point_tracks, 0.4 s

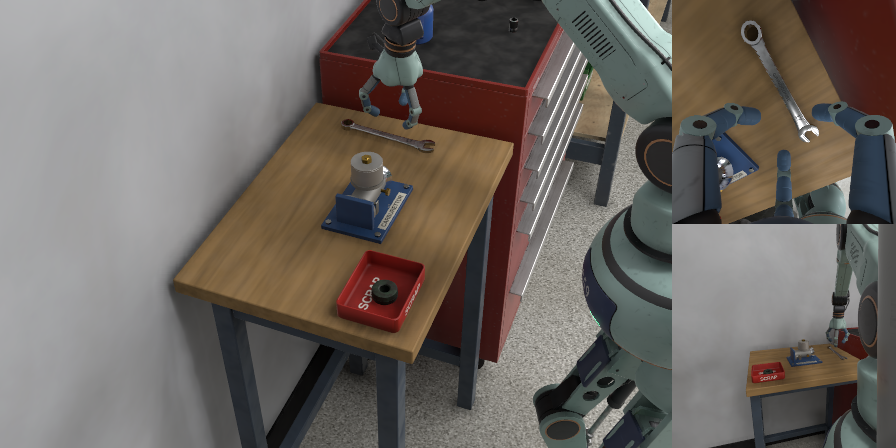R 117 -225 1731, -2 70 71, 100 -2 4, 66, tips 0 -37 140, 37 22 143, -38 22 143. Base. Camera 1054, -5 -75 -66
0: (397.5, 61.3, 1.646)
1: (371.9, 111.4, 1.729)
2: (414.6, 111.0, 1.733)
3: (0.000, -0.037, 0.140)
4: (0.037, 0.022, 0.143)
5: (-0.038, 0.022, 0.143)
base: (0.000, 0.000, 0.000)

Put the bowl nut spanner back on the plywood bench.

0: (421.2, 34.3, 1.564)
1: (371.6, 76.0, 1.649)
2: (436.0, 84.2, 1.671)
3: (0.000, -0.063, 0.146)
4: (0.054, 0.031, 0.147)
5: (-0.054, 0.031, 0.147)
